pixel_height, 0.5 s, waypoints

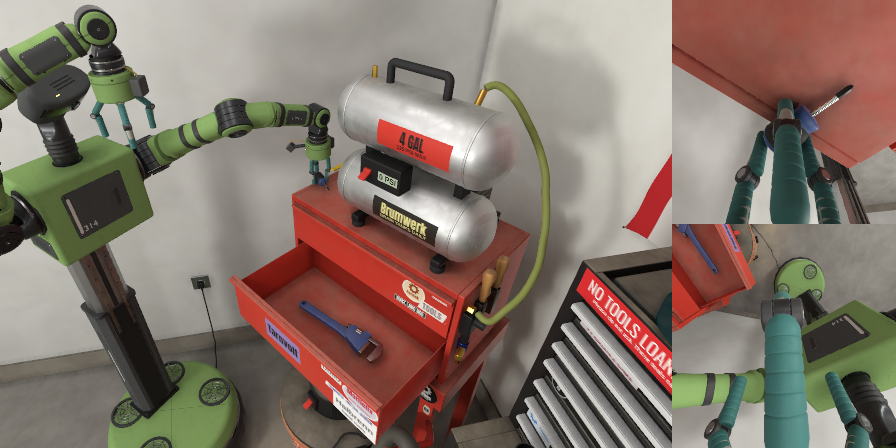R -453 409 856, 0 100 0, -55 0 -84, 102. L -59 744 1242, 0 100 5, 31 5 -95, 38. Camera 1113, 0 60 80, 100 0 0

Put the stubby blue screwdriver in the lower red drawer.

R131136704500500500501 L318167407500500499490
